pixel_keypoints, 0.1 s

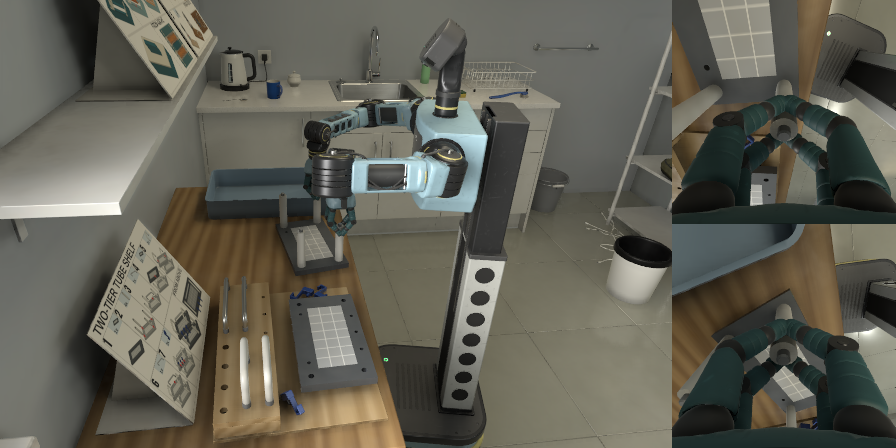R -64 -103 1658, -2 87 49, 98 12 -16, 0, tips 19 -3 130, 19 6 131, -19 5 131, -19 -4 131. L 11 15 1452, -3 87 49, 97 -9 21, 0, tips 19 5 130, 19 -4 131, -19 -5 130, -19 5 130. Base. Camera 859, 2 -87 -49

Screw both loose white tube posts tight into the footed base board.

R481405500479452503482455497t499527480i500460466m500460465r500539466 L504452500506507496500504504t500473481i500539466m500538467r500461467 B500500500
